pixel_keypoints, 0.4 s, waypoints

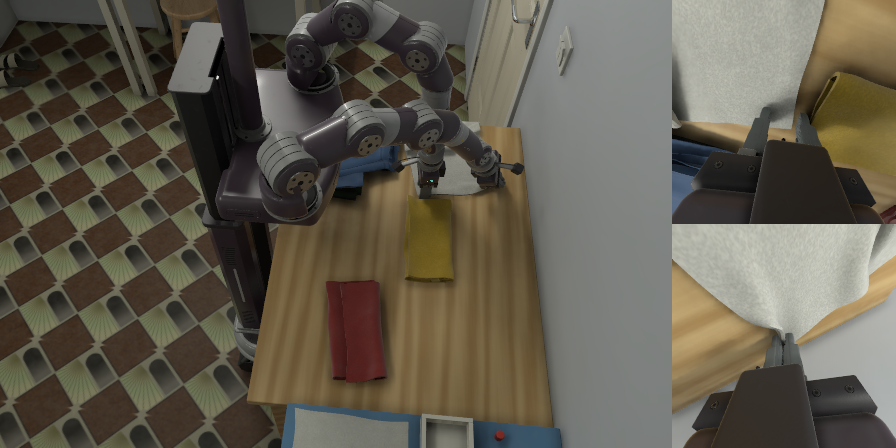R 465 -120 1663, 49 29 82, 14 -96 25, 6. L 251 -100 1669, 1 52 85, 1 85 -52, 39. Base. Camera 2140, -1 -57 -83

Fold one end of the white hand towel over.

R649413500660444499661428501 L591410503 B500500500
